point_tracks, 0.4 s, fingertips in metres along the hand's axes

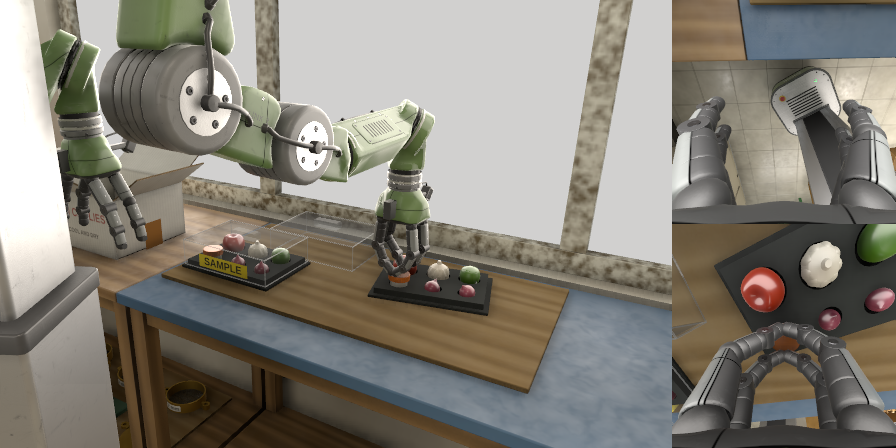R 116 77 989, -2 94 33, 78 22 -58, 0, tips 18 -5 146, 18 4 146, -18 5 146, -18 -5 146. L -374 8 860, 3 94 34, 84 16 -52, 126, tips 18 74 147, 18 -74 147, -18 -74 147, -18 74 147. Base. Camera 455, 2 -94 -33
0: (402.0, 202.2, 0.949)
1: (393.7, 263.5, 0.994)
2: (403.0, 266.4, 0.983)
3 thumb: (0.018, -0.005, 0.146)
4 index: (0.018, 0.004, 0.146)
5 middle: (-0.018, 0.005, 0.146)
6 ring: (-0.018, -0.005, 0.146)
10: (85.8, 153.7, 0.819)
11: (129.5, 235.8, 0.822)
12: (72.7, 220.8, 0.898)
13 thumb: (0.018, 0.074, 0.147)
14 index: (0.018, -0.074, 0.147)
15 middle: (-0.018, -0.074, 0.147)
16 ring: (-0.018, 0.074, 0.147)
base: (0.000, 0.000, 0.000)

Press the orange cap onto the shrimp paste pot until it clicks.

0: (401.0, 207.6, 0.950)
1: (392.7, 268.7, 0.995)
2: (402.0, 271.6, 0.983)
3 thumb: (0.018, 0.021, 0.129)
4 index: (0.018, -0.033, 0.119)
5 middle: (-0.018, -0.032, 0.119)
6 ring: (-0.018, 0.033, 0.119)
10: (85.4, 153.4, 0.819)
11: (129.2, 235.6, 0.822)
12: (72.4, 220.5, 0.897)
